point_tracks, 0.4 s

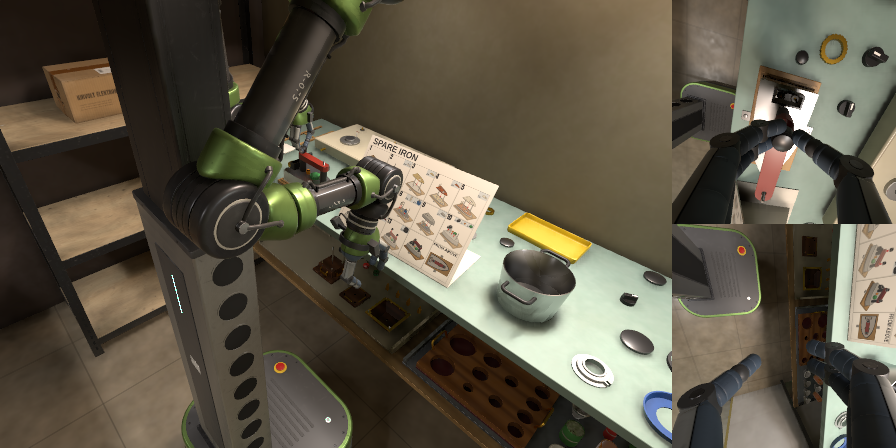R 68 106 902, 18 65 74, 68 -62 38, 49, tips 0 -34 146, 12 32 147, -12 32 147. L -120 -275 1436, -4 81 59, 60 -45 66, 11, tips 0 17 144, 12 -6 144, -12 -17 148. Base. Camera 775, 4 -81 -59
0: (358.6, 237.1, 0.813)
1: (355.4, 281.4, 0.888)
2: (375.9, 260.7, 0.915)
3: (0.000, -0.034, 0.146)
4: (0.012, 0.032, 0.147)
5: (-0.012, 0.032, 0.147)
10: (301.0, 112.4, 1.365)
11: (304.1, 143.8, 1.446)
12: (298.3, 146.7, 1.426)
13: (0.000, 0.017, 0.144)
14: (0.012, -0.006, 0.144)
15: (-0.012, -0.017, 0.148)
base: (0.000, 0.000, 0.000)

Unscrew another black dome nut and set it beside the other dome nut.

0: (359.1, 237.4, 0.813)
1: (355.8, 281.7, 0.888)
2: (376.3, 260.9, 0.915)
4: (0.012, 0.033, 0.147)
5: (-0.012, 0.033, 0.147)
10: (296.5, 103.8, 1.364)
11: (298.9, 136.2, 1.441)
12: (295.0, 137.9, 1.428)
13: (0.000, 0.008, 0.140)
14: (0.012, -0.007, 0.145)
15: (-0.012, 0.004, 0.140)
